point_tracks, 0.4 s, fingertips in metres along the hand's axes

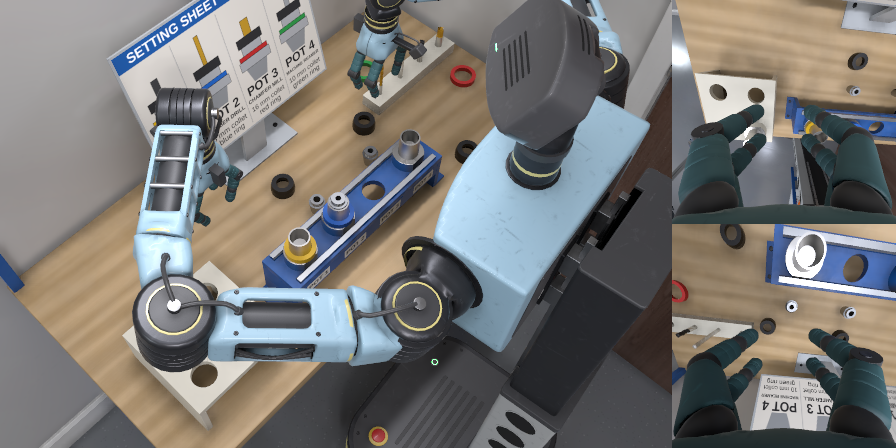R 77 -277 1406, 0 52 85, -58 69 -43, 51, tips 19 -34 131, 19 33 131, -19 34 131, -19 -33 131. L -204 -37 1201, 0 51 86, 62 -67 40, 40, tips 19 28 131, 19 -28 131, -19 -28 131, -19 28 131. Base. Camera 1301, 0 -52 -86
0: (379.7, 27.6, 1.304)
1: (386.6, 63.6, 1.421)
2: (365.4, 86.8, 1.391)
3 thumb: (0.019, -0.034, 0.131)
4 index: (0.019, 0.033, 0.131)
5 middle: (-0.019, 0.034, 0.131)
6 ring: (-0.019, -0.033, 0.131)
10: (196.1, 155.7, 1.098)
11: (220.9, 187.6, 1.213)
12: (194.8, 212.5, 1.189)
13 thumb: (0.019, 0.028, 0.131)
14 index: (0.019, -0.028, 0.131)
15 middle: (-0.019, -0.028, 0.131)
16 ring: (-0.019, 0.028, 0.131)
base: (0.000, 0.000, 0.000)

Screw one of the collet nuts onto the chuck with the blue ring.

0: (378.2, 49.8, 1.349)
1: (385.1, 82.9, 1.466)
2: (364.6, 105.8, 1.436)
6 ring: (-0.019, -0.034, 0.131)
10: (201.7, 176.8, 1.144)
11: (225.1, 205.7, 1.259)
12: (200.2, 229.9, 1.235)
13 thumb: (0.018, 0.028, 0.131)
